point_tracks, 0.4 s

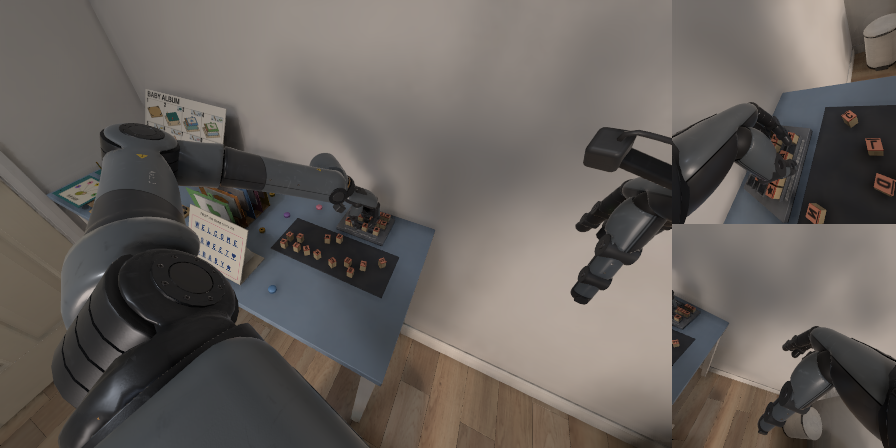R 294 37 297, 0 70 72, 65 -54 53, 96, tips 17 -13 122, 29 106 123, 6 107 125, -18 107 121. L 82 -1 768, 0 70 72, -95 22 -21, 11, tips 17 -27 124, 25 -66 125, 6 -44 74, -13 -40 66. Camera 621, 0 -70 -72
0: (695.2, 165.2, 0.211)
1: (584.1, 289.2, 0.267)
2: (596.9, 227.0, 0.328)
3: (0.017, -0.013, 0.122)
4: (0.029, 0.106, 0.123)
5: (0.006, 0.107, 0.125)
6: (-0.018, 0.107, 0.121)
10: (365.9, 190.6, 0.682)
11: (357.6, 223.7, 0.765)
12: (367.4, 221.3, 0.772)
13: (0.017, -0.027, 0.124)
14: (0.025, -0.066, 0.125)
15: (0.006, -0.044, 0.074)
16: (-0.013, -0.040, 0.066)

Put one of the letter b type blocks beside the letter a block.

0: (695.6, 165.6, 0.212)
1: (584.4, 289.3, 0.267)
2: (597.2, 227.2, 0.328)
10: (348.1, 195.2, 0.670)
11: (343.4, 230.1, 0.748)
12: (350.2, 224.1, 0.764)
13: (0.017, -0.027, 0.123)
14: (0.025, -0.065, 0.125)
15: (0.006, -0.044, 0.075)
16: (-0.013, -0.040, 0.067)
